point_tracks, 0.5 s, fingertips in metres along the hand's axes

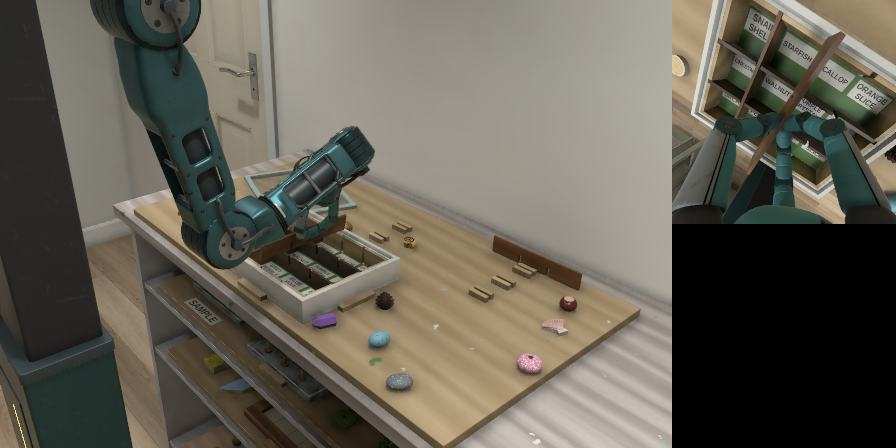R -56 16 1289, -16 77 62, 61 57 -55, 2, tips 0 -13 150, 6 4 148, -6 4 148. Base. Camera 694, -1 -90 -45
0: (314.7, 180.9, 1.214)
1: (302.7, 227.9, 1.295)
2: (309.3, 234.5, 1.283)
3 thumb: (0.000, -0.013, 0.150)
4 index: (0.006, 0.004, 0.148)
5 middle: (-0.006, 0.004, 0.148)
base: (0.000, 0.000, 0.000)

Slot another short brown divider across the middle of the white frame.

0: (315.5, 186.4, 1.217)
1: (302.8, 232.6, 1.298)
2: (308.9, 238.8, 1.287)
3 thumb: (0.000, -0.001, 0.144)
4 index: (-0.004, -0.002, 0.141)
5 middle: (0.004, -0.002, 0.141)
